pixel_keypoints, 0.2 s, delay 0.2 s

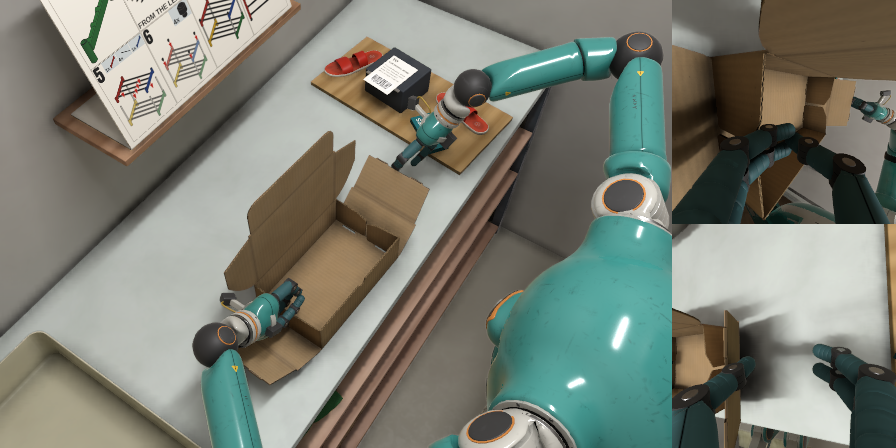R 147 -132 1431, -50 55 67, 56 -39 73, 62, tips 0 -40 145, 12 39 146, -12 39 147. L -79 139 1256, 49 -24 84, 34 -84 -43, 0, tips 0 10 144, 12 3 143, -12 1 144. Base. Camera 1195, 0 -57 -82

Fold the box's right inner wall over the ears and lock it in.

R590360474544425465564409473t500500500i500501500m500500500 L420646508458605507455617507t500498499i500488504m500494502 B500500500
